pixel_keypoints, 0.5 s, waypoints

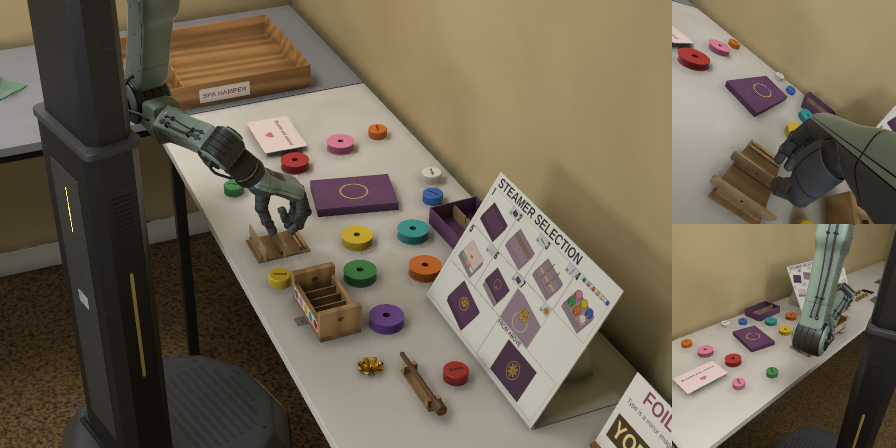R -117 5 2374, 0 83 55, 92 -21 32, 20, tips 19 37 149, 30 76 150, 8 76 150, -13 48 80. Base. Camera 1390, 0 -83 -55

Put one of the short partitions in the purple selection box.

R444451509438525509452520508t500500500i500500500m500500500r500500500 B500500500
